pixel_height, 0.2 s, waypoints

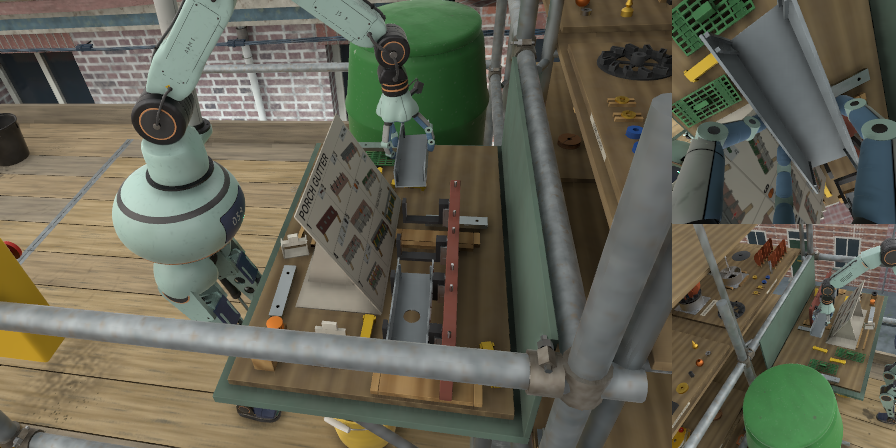R 86 677 1050, 6 100 0, 35 -2 -94, 67, tips 0 -28 146, 59 34 147, -24 14 146. Base. Camera 879, -7 65 76, 99 11 0

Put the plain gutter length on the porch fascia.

R395153219498501499485t500503499i493496501m506500498 B500500500
